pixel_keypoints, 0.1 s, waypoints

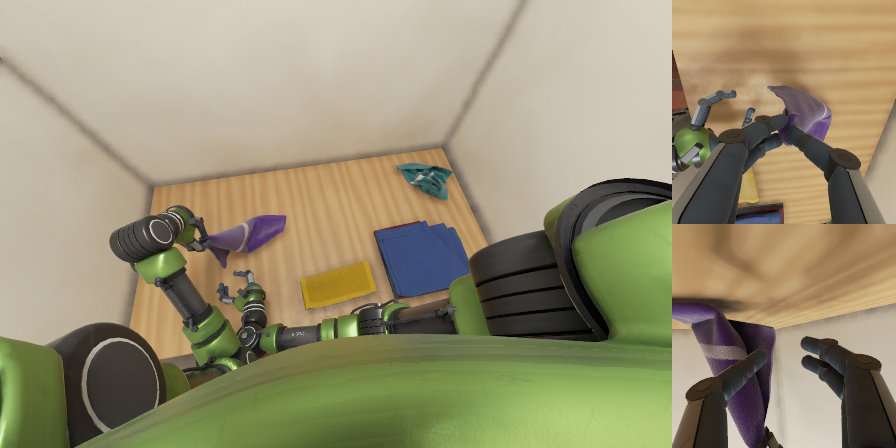R -345 188 801, -75 -31 59, -58 73 -36, 37, tips 0 -28 146, 12 27 146, -12 26 146. L -378 44 698, -2 36 93, -12 -93 36, 0, tips 0 9 145, 12 -4 147, -12 -8 145. Base. Head -12 64. Camera 1722, 0 -44 -90

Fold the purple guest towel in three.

R407605514397568517381591513t500500500i500500500m500500500 L344498500368517500368526500t500472482i500526486m500520489 B500499500 E503500
